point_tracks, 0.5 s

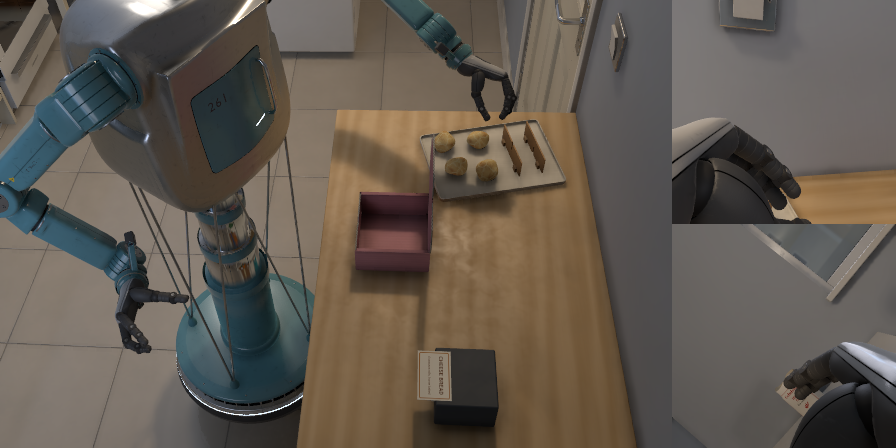R -319 179 1415, 87 23 -45, -48 63 -61, 96, tips 15 -12 123, 21 106 124, 4 106 125. L 350 -242 1684, 12 99 3, -99 12 7, 19, tips 15 -29 124, 21 -63 126, 4 -64 125. Base. Camera 1309, -5 -65 -76
0: (114.7, 301.8, 1.469)
1: (181.3, 297.8, 1.450)
2: (142.5, 342.3, 1.380)
3: (0.015, -0.012, 0.123)
4: (0.021, 0.106, 0.124)
5: (0.004, 0.106, 0.125)
10: (487.4, 58.6, 1.681)
11: (484.8, 114.1, 1.685)
12: (502.7, 111.8, 1.683)
13: (0.015, -0.029, 0.124)
14: (0.021, -0.063, 0.126)
15: (0.004, -0.064, 0.125)
base: (0.000, 0.000, 0.000)

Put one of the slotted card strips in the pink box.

0: (114.6, 301.8, 1.469)
1: (181.2, 297.8, 1.450)
2: (142.5, 342.3, 1.380)
10: (507.1, 69.1, 1.740)
11: (503.7, 122.2, 1.776)
12: (520.6, 119.3, 1.775)
14: (0.021, -0.064, 0.126)
15: (0.004, -0.065, 0.125)
